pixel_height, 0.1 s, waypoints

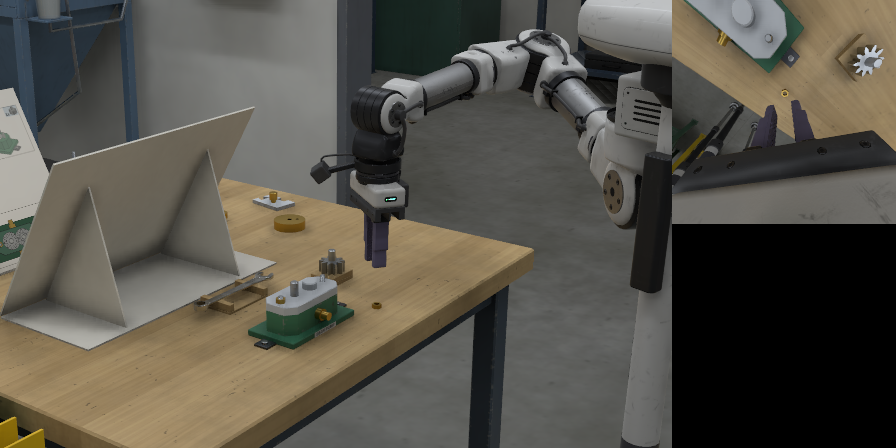R 61 597 1576, -1 100 0, -31 0 95, 22. Base. Camera 683, 0 33 94, 100 0 0

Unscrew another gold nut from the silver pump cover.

R361249101500549499497 B499500500
